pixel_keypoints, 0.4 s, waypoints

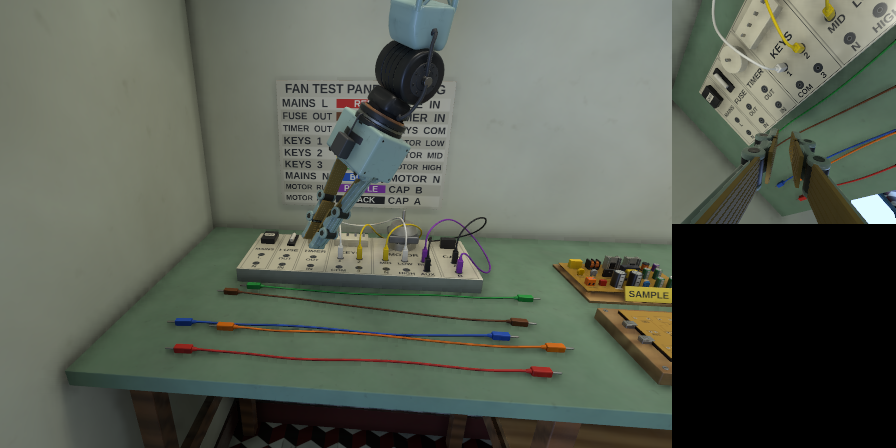R -38 20 725, -46 79 39, 49 60 -63, 20. Base. Camera 416, 1 -93 -36

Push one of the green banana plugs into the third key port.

R511472532469522517471540508 B500500500
